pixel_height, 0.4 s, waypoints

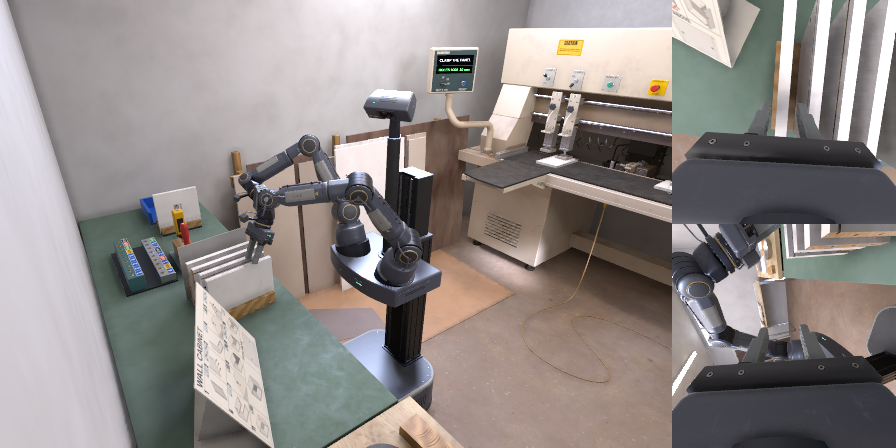R -271 673 1522, 54 31 -79, -18 95 25, 45. L -306 736 1262, -32 91 -27, -64 0 77, 36. Base. Camera 946, 0 43 90, 100 1 0

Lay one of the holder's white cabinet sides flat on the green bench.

R270211273 L245274155499500500500
